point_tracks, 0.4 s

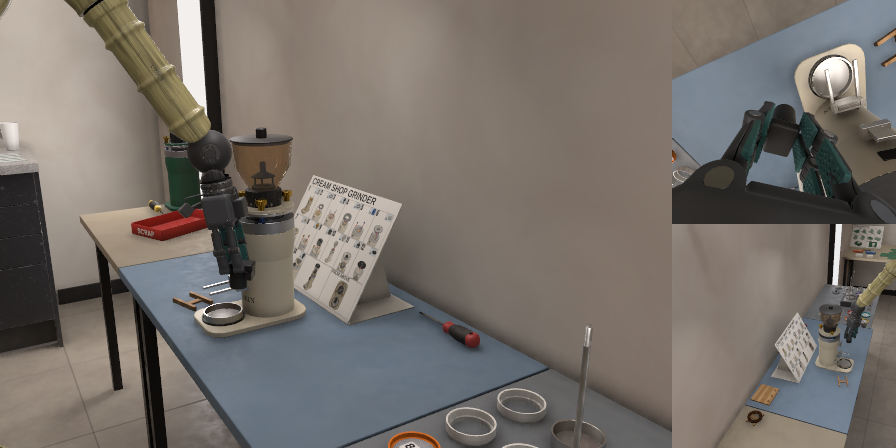R -212 77 1262, 16 95 26, 10 -28 96, 35. Base. Camera 594, -1 -96 -27
0: (220.5, 204.6, 1.231)
1: (229.2, 264.6, 1.236)
2: (236.1, 255.7, 1.288)
base: (0.000, 0.000, 0.000)

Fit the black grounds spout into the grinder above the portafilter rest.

0: (178.7, 188.2, 1.246)
1: (194.9, 243.7, 1.273)
2: (192.5, 239.7, 1.299)
